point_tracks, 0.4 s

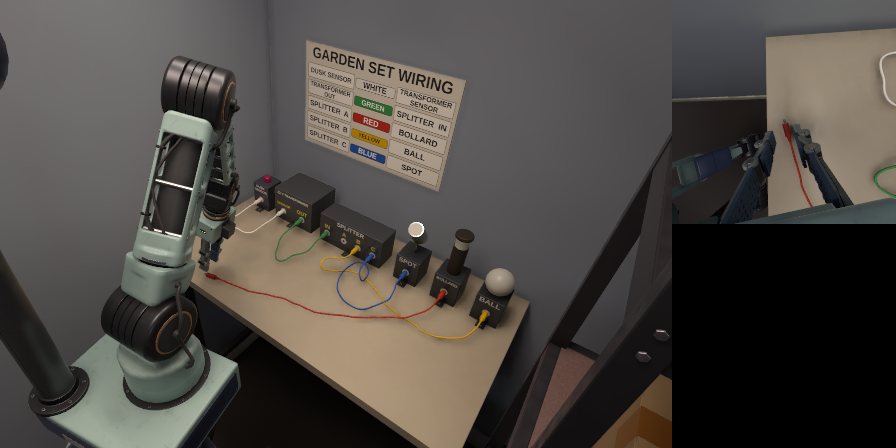R -348 97 1128, -29 69 66, 39 -54 75, 32. Base. Camera 857, 6 -79 -60
0: (212.8, 228.5, 1.049)
1: (202.7, 264.2, 1.109)
2: (214.2, 252.8, 1.147)
base: (0.000, 0.000, 0.000)

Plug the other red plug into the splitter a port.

0: (213.7, 231.2, 1.055)
1: (203.5, 266.5, 1.115)
2: (215.0, 255.0, 1.153)
